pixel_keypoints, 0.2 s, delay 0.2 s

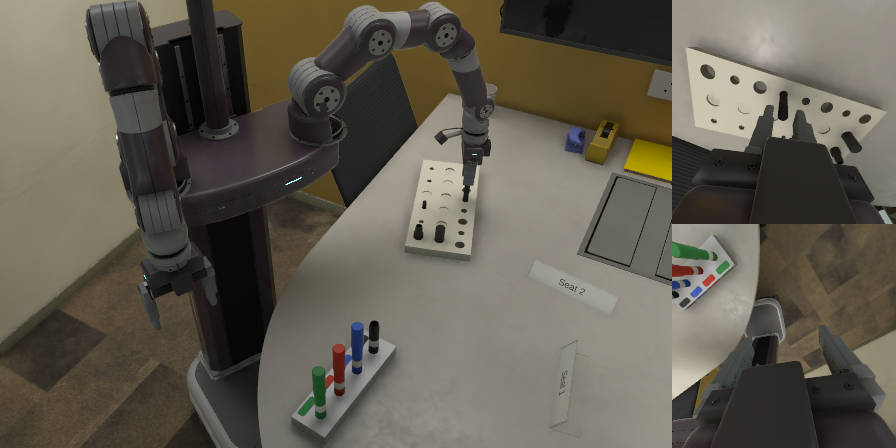R -269 148 1157, 1 76 65, -84 36 -40, 94. L 359 -129 1783, 2 75 66, -10 65 -75, 30. Base. Camera 1184, -1 -76 -65

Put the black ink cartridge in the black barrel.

R336551500 L635373500631431506630425494 B500500500
